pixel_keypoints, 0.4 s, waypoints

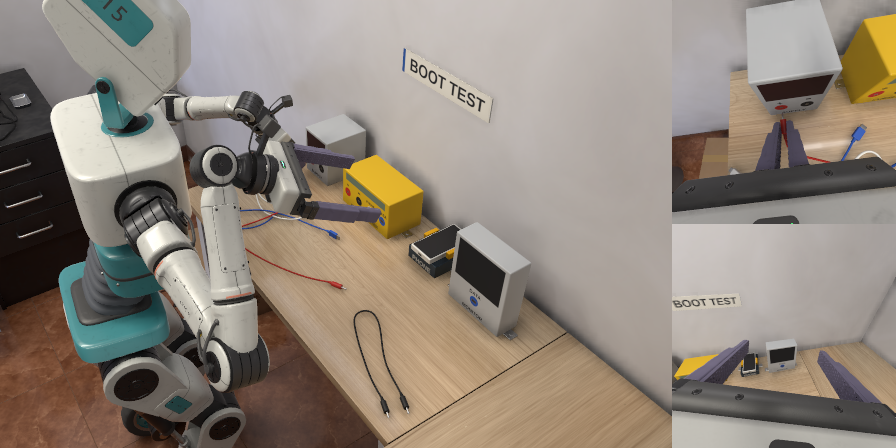R 38 -63 1146, 87 9 49, 30 69 -66, 128. L -105 -171 1870, 43 47 77, 56 52 -64, 11. Base. Camera 1109, 0 -77 -63

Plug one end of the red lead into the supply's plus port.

L441370501464409503461403499 B500500500
